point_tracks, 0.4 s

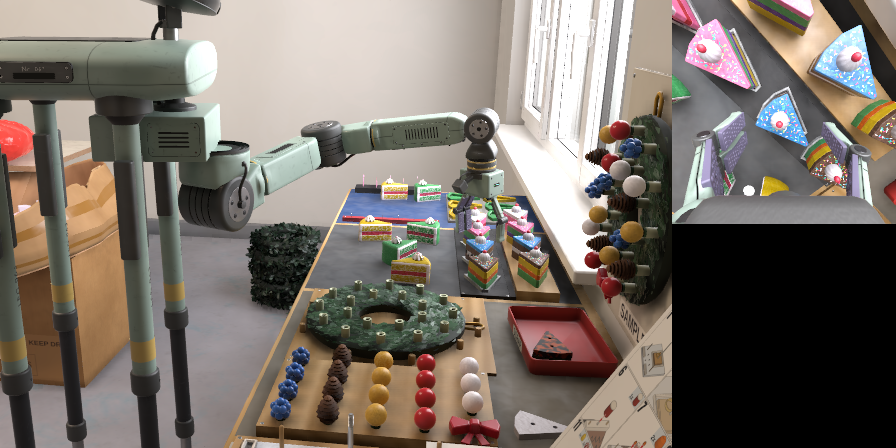R 331 18 1580, 7 94 34, 62 23 -75, 94. Base. Camera 553, 1 -96 -29
0: (480.6, 180.3, 1.539)
1: (461.5, 225.0, 1.623)
2: (500.3, 236.9, 1.537)
base: (0.000, 0.000, 0.000)

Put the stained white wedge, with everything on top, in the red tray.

0: (476.3, 180.7, 1.540)
1: (474.5, 224.4, 1.629)
2: (487.4, 239.3, 1.520)
